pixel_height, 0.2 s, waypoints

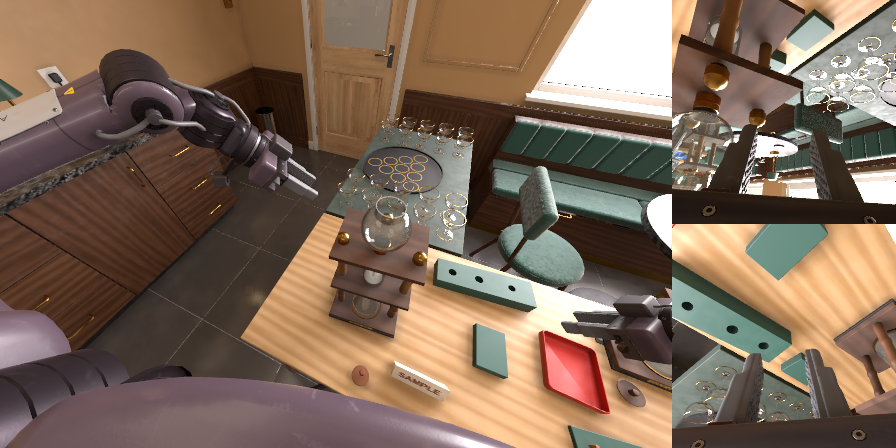R 465 450 140, -19 91 37, -89 -1 -45, 32. L -55 302 368, 70 71 11, -15 0 99, 40. Base. Head 11 49. Camera 744, 0 76 66, 100 0 0

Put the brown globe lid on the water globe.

R594334268497509498500 L309185443 B500500500
